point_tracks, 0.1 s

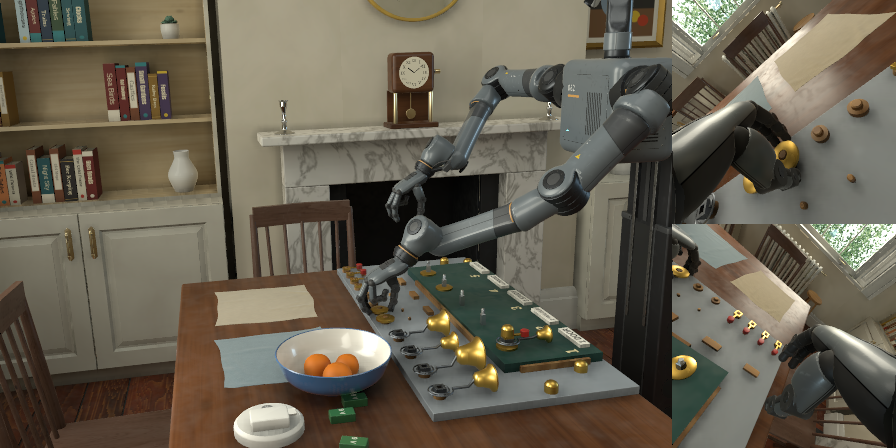R 217 -25 2033, 4 97 24, -98 9 -19, 54, tips 17 11 123, 27 82 125, 6 82 125, -13 40 67. L 110 211 1706, 0 97 24, 98 -5 19, 41, tips 17 -17 123, 26 -72 125, 6 -77 124, -13 -40 66. Base. Camera 654, -3 -97 -24
0: (406.0, 175.6, 2.004)
1: (418.3, 213.6, 2.040)
2: (394.7, 215.7, 2.026)
3: (0.017, 0.011, 0.123)
4: (0.027, 0.082, 0.125)
5: (0.006, 0.082, 0.125)
6: (-0.013, 0.040, 0.067)
10: (378.8, 260.8, 1.677)
11: (389.8, 305.2, 1.711)
12: (366.6, 306.9, 1.700)
13: (0.017, -0.017, 0.123)
14: (0.026, -0.072, 0.125)
15: (0.006, -0.077, 0.124)
16: (-0.013, -0.040, 0.066)
base: (0.000, 0.000, 0.000)

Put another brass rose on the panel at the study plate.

0: (406.1, 175.5, 2.004)
1: (418.3, 213.6, 2.040)
2: (394.8, 215.6, 2.026)
6: (-0.013, 0.040, 0.066)
10: (378.8, 260.8, 1.677)
11: (386.5, 305.4, 1.710)
12: (370.1, 306.6, 1.702)
13: (0.017, -0.027, 0.122)
14: (0.026, -0.070, 0.124)
15: (0.006, -0.071, 0.123)
16: (-0.013, -0.040, 0.064)
